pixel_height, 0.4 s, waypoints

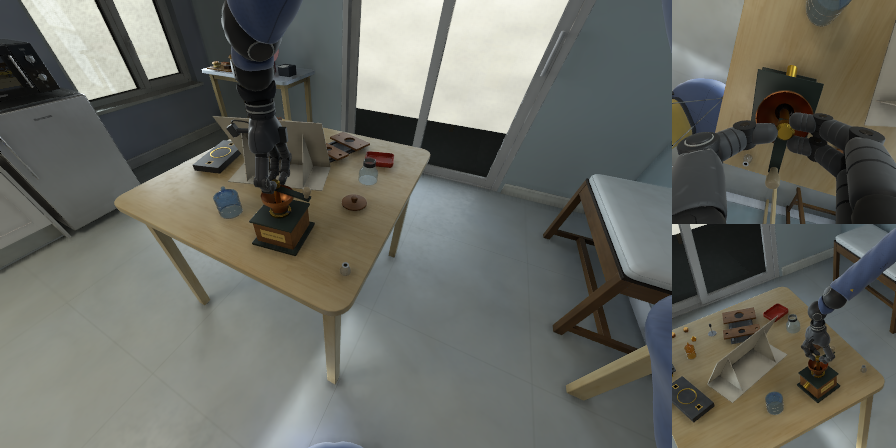R -158 370 555, 0 100 0, 18 0 98, 12, tips 0 -19 158, 15 15 162, -15 15 161. Base. Camera 553, 0 68 74, 100 0 0

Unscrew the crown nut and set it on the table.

R274183186500497500496t500500500i500500500m500499499
